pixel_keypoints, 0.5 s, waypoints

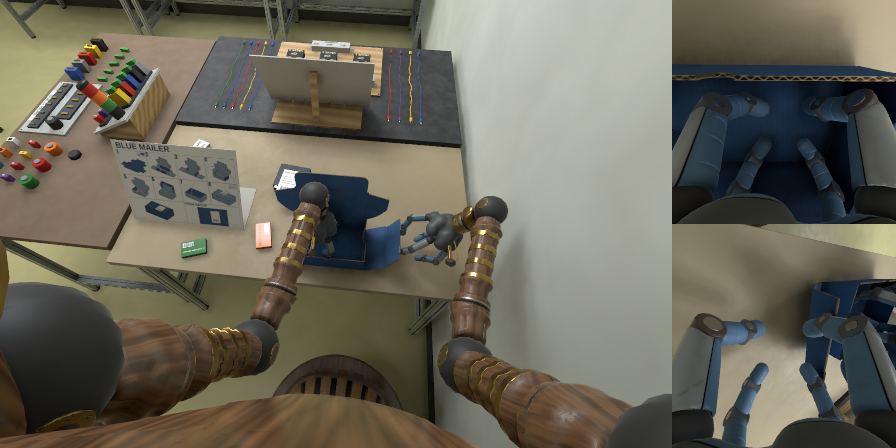R 253 68 1050, -58 36 73, -50 -86 4, 74, tips 0 -47 179, 47 0 179, 0 47 179, -47 0 179. L -64 67 1116, -2 51 86, -77 54 -34, 65, tips 0 46 178, 41 1 176, 1 -38 176, -41 0 176. Base. Camera 1019, 0 -50 -87

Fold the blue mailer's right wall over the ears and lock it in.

R592509503566545498553503489i500500500m500500500r500500500 L480505511471541509491518511t500500501i504499502m500493503r495499502
